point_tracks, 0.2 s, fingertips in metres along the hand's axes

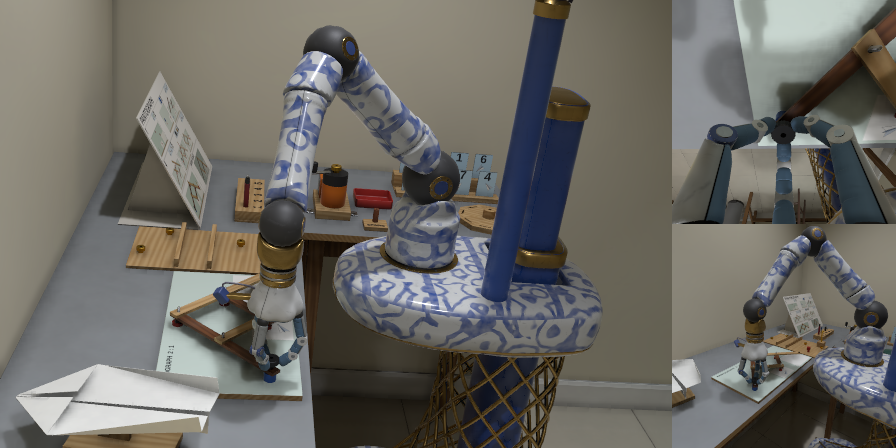R -111 228 1460, -10 91 40, 45 -32 84, 22, tips 0 -19 146, 16 9 146, -17 10 146. Base. Camera 862, 10 -91 -40
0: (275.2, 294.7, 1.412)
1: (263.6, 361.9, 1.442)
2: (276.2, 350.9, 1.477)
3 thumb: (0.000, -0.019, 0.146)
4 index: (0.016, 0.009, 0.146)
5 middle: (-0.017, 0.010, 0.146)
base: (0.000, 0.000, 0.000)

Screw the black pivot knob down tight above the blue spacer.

0: (275.0, 297.0, 1.413)
1: (265.7, 362.1, 1.450)
2: (273.8, 354.9, 1.473)
3 thumb: (0.000, -0.009, 0.141)
4 index: (0.003, 0.002, 0.139)
5 middle: (-0.005, 0.002, 0.139)
